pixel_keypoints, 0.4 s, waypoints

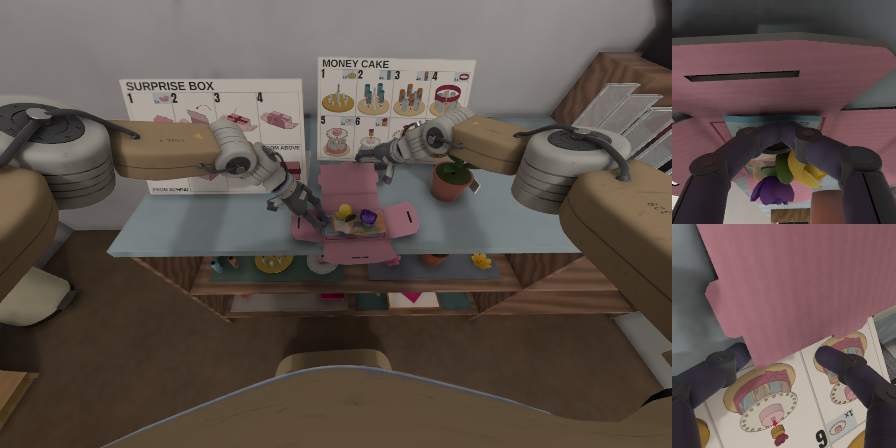R 103 -195 725, -41 -2 91, -88 -26 -40, 47, tips 0 -32 146, 0 31 147. L -31 -12 621, 55 47 69, -7 -80 60, 0, tips 0 4 144, 0 -6 145. Base. Head -3 53. Camera 1336, 0 -60 -80

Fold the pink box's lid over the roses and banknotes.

R557379439539404449519395431t500500500i500500499 L459459505488491504488500504t500476486i500535476 B500500500
